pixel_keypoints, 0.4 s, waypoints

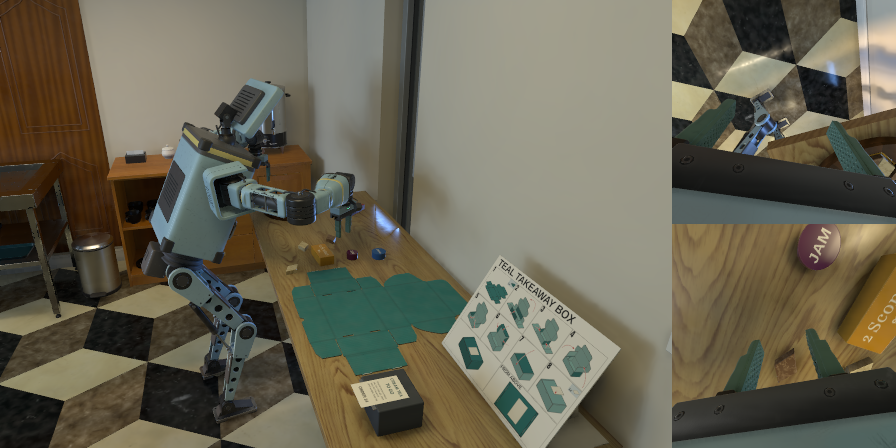R 29 31 1965, -1 92 40, -61 31 -73, 52. L -399 -234 2520, -1 92 40, 96 11 -25, 110. Base. Camera 880, 0 -92 -40

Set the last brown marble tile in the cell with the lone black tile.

R507468500 L419396500 B505559476
